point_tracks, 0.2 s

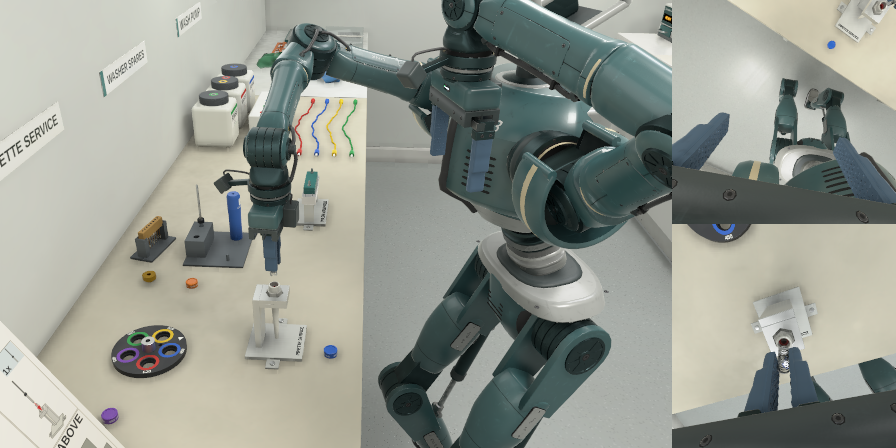R -109 63 1038, -1 87 50, 14 -49 86, 12. L 162 -82 819, -1 87 50, -25 -48 84, 110. Base. Camera 752, 1 -87 -49
0: (269.1, 197.5, 0.978)
1: (269.7, 264.8, 1.024)
2: (274.0, 254.6, 1.052)
10: (464.7, 74.9, 0.760)
11: (435.8, 144.5, 0.874)
12: (476.1, 182.9, 0.765)
base: (0.000, 0.000, 0.000)

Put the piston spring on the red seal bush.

0: (269.2, 203.8, 0.985)
1: (270.0, 269.9, 1.032)
2: (273.9, 260.5, 1.057)
10: (464.6, 75.0, 0.760)
11: (435.7, 144.6, 0.874)
12: (476.0, 182.9, 0.765)
